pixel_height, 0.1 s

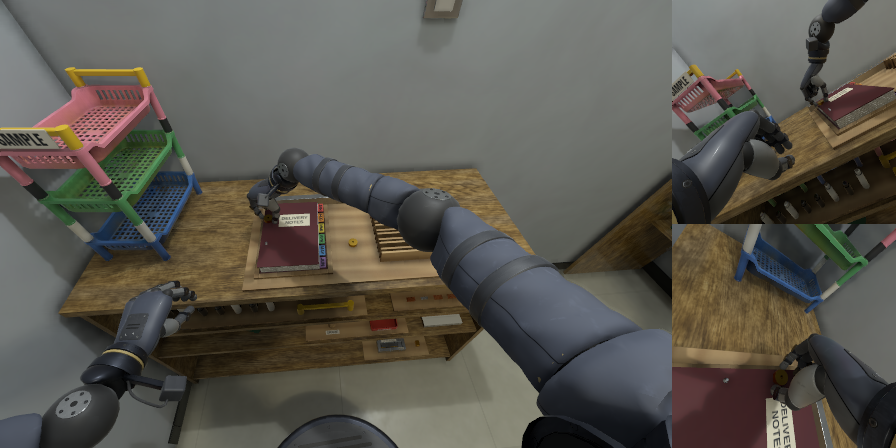R -188 549 512, 0 100 0, -91 0 42, 16, tips 15 25 124, 16 67 125, 7 45 70, -10 42 61, -22 40 55. L -292 510 241, 7 82 57, 7 56 -82, 8, tips 15 -35 124, 21 -58 126, 4 -58 125, -12 -59 122, -28 -61 109. Base. Head -8 48. Camera 612, 0 75 66, 100 0 0

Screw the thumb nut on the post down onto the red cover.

R266216063500500500496t486504500i512496500m500500499r500500500l501500499 L187303102t500500500i500501499m500500500r500499500l500500500 B500500500 E500499
